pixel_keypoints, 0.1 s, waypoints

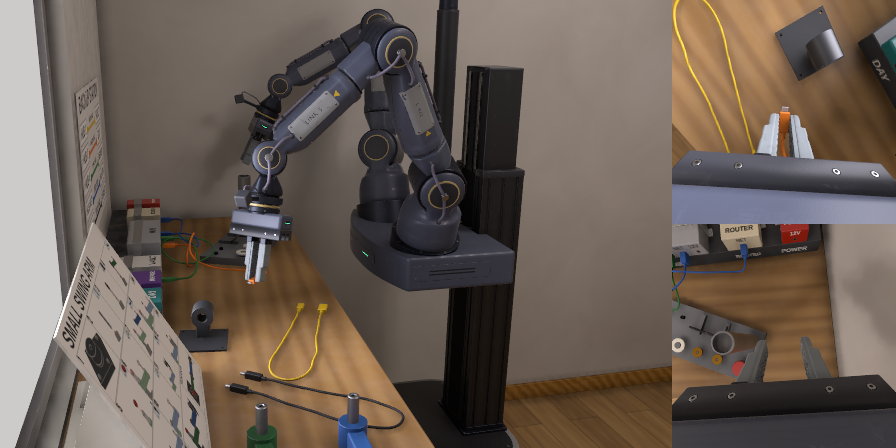R -254 -185 1963, -44 89 14, -22 -26 94, 40. L -154 97 1333, -12 99 3, -90 -13 43, 12. Base. Camera 548, 1 -96 -27

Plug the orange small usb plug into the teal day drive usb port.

R428344500 L408485491391573498399578494 B500500500
